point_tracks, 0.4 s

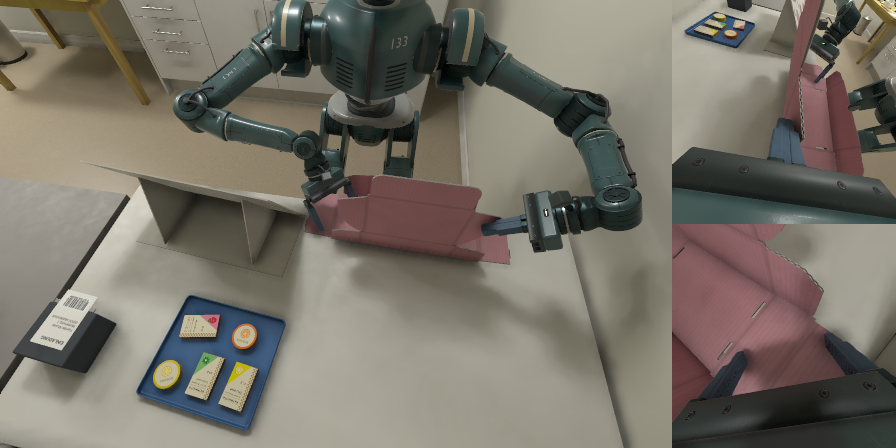R 4 -24 878, 37 83 42, -79 51 -33, 108. L 321 12 669, -80 18 57, 20 -82 54, 0. Base. Camera 738, -1 -55 -83
0: (319.7, 175.6, 0.828)
1: (354.5, 203.0, 0.899)
2: (317.8, 226.4, 0.857)
10: (555.6, 217.6, 0.600)
11: (487.1, 224.7, 0.674)
12: (487.7, 232.5, 0.663)
base: (0.000, 0.000, 0.000)

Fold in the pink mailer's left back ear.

0: (320.1, 180.7, 0.839)
1: (354.0, 206.8, 0.913)
2: (317.7, 230.2, 0.873)
10: (564.6, 262.2, 0.609)
11: (497.4, 269.6, 0.685)
12: (499.0, 278.4, 0.673)
